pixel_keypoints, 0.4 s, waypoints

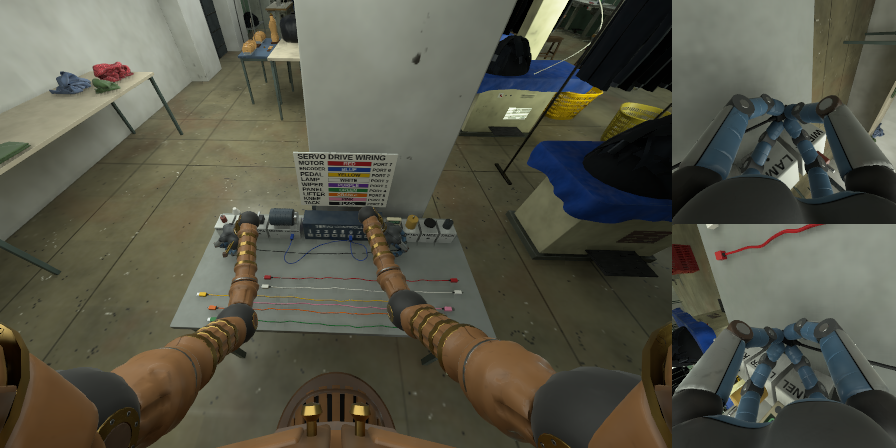R 311 119 1090, 64 54 55, -47 -29 84, 13, tips 0 -14 175, 17 -4 175, -3 19 176, -11 0 173. L -524 102 1105, -62 40 67, -67 16 -72, 12, tips 0 14 174, 18 4 176, -4 -17 176, -12 0 172. Base. Head 0 50. Camera 973, 0 -64 -77

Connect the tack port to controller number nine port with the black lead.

R563520444576533472572532459t500501499i492504496m504492495r502500499 L427518442417525466422525455t500500500i491496495m504509495r501500499 B500500500
